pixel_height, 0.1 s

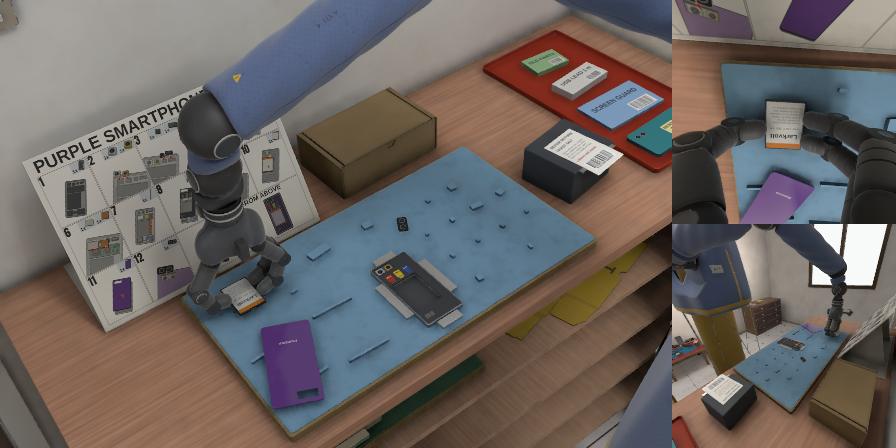R -230 1003 915, 0 100 0, 82 0 57, 40, tips 0 -32 159, 15 31 160, -15 31 160. Camera 1034, -5 68 73, 100 8 0

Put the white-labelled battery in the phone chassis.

R242293032500500500485t500508497i500494498m500494498
